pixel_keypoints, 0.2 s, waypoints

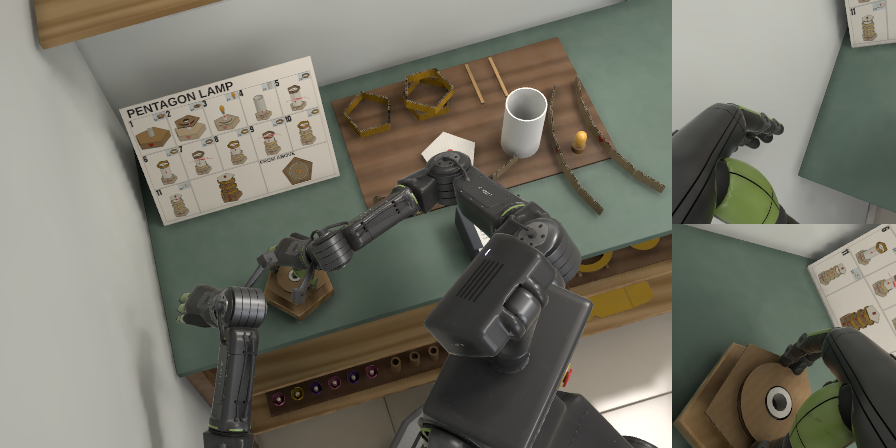R -86 107 1839, 10 45 89, -86 -40 30, 73, tips 16 4 125, 23 92 125, 6 93 125, -10 43 56, -22 42 50. L -216 172 1625, 10 46 88, 87 39 -30, 96, tips 15 12 123, 21 -106 124, 4 -106 125, -13 -107 122, -28 -104 102. Base. Camera 1740, -9 -46 -88

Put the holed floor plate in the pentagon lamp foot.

R451541502475587504443565501t500509500i500496500m500496500r500500500l501499501 L369599500410656500359617500 B500500500
